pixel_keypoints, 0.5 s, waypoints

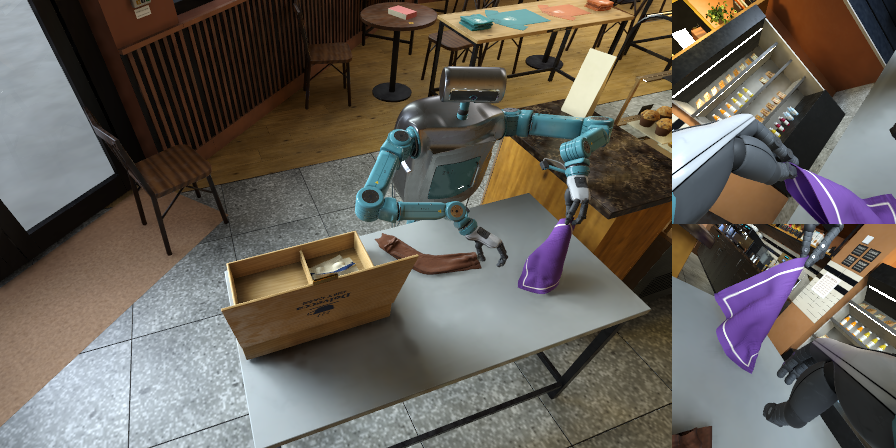R 533 122 1371, 29 81 52, 75 15 -65, 41, tips 15 19 124, 21 74 125, 4 75 126. L 726 -11 1241, -1 91 42, 6 -42 91, 0, tips 13 -40 125, 23 -48 125, 3 -50 125. Base. Camera 1162, -2 -71 -70

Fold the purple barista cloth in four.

R650510500645549500662554500t500500500i500500499m500500500 L741439501730491501733495501t504476490i496514493m501506497 B500500500
